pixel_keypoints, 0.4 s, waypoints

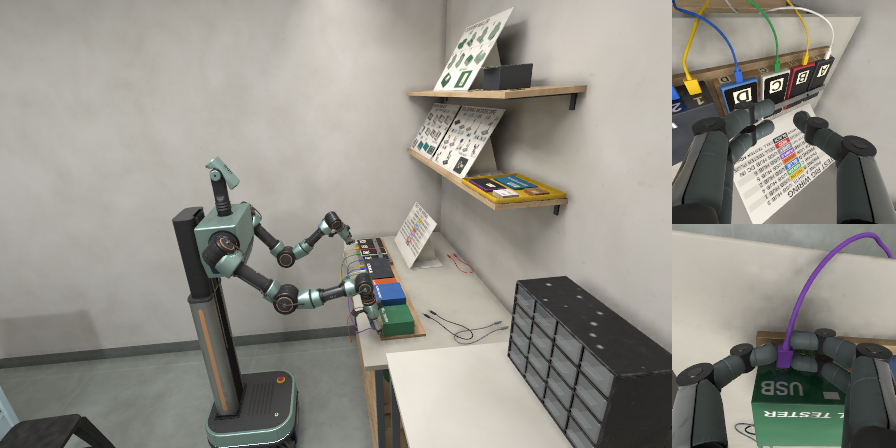R 174 444 1465, 27 88 39, -20 -34 92, 9, tips 0 -14 128, 12 12 130, -12 13 130. L 84 81 1986, 43 43 80, -19 -82 54, 18, tips 0 18 145, 12 -17 146, -12 -17 147. Base. Camera 1800, -8 -93 -35

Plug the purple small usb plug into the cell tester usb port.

R533622500541660496538652504t500496501i500506500m500504500 L505507500t500500500i500499500m500500500 B500500500
